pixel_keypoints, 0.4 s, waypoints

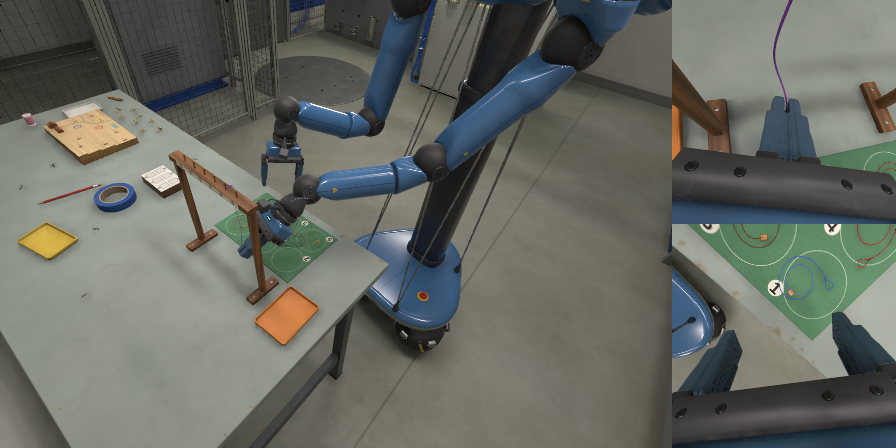R -173 -135 1085, -16 81 57, -94 4 -33, 94. L -228 69 873, -72 69 10, -53 -63 57, 3. Camera 771, 7 -70 -71

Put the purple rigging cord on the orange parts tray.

R447381500 L449452460412498463417510458
